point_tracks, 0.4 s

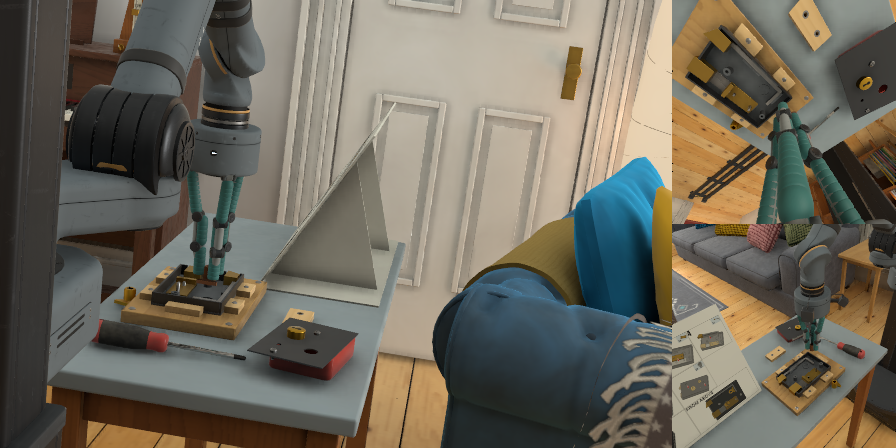R -172 59 1523, -12 96 24, 98 15 -10, 15. Camera 529, 12 -96 -24
0: (218.0, 181.1, 1.494)
1: (197.1, 264.1, 1.525)
2: (222.1, 268.0, 1.521)

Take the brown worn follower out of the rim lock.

0: (215.7, 203.9, 1.429)
1: (199.0, 291.0, 1.458)
2: (213.8, 293.5, 1.456)
